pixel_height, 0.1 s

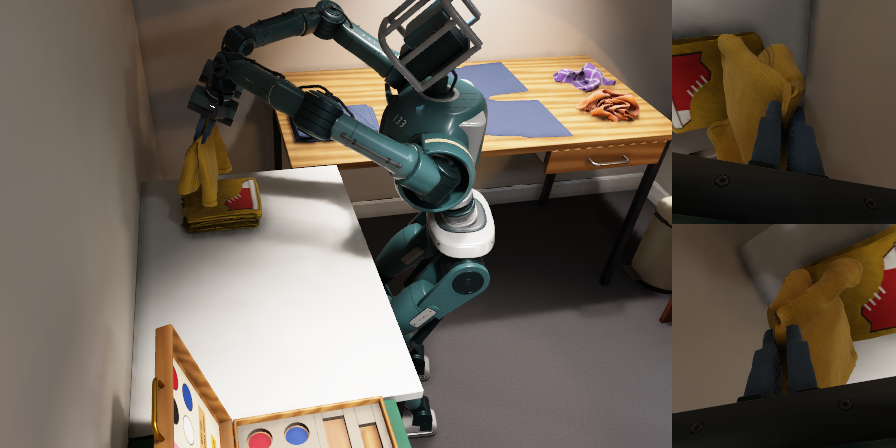R -305 799 1472, -42 91 0, 90 42 -3, 7. L -307 802 1330, -41 91 -1, -91 -41 4, 7. Base. Camera 1100, 2 63 78, 100 -4 0

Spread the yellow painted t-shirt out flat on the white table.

R203108300500493505498 L196136298500493505498 B500500500
